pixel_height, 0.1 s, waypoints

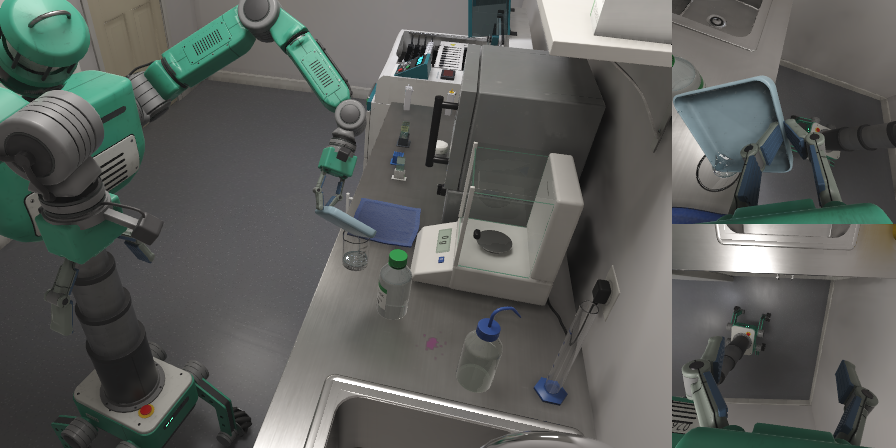R -275 461 451, 0 100 0, -42 0 -91, 116. L -14 688 957, -28 73 -63, -90 -42 -9, 3. Base. Camera 897, 1 61 79, 100 -2 0

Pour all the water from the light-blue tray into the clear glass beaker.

R107292437 L328198222481500513497 B500500500
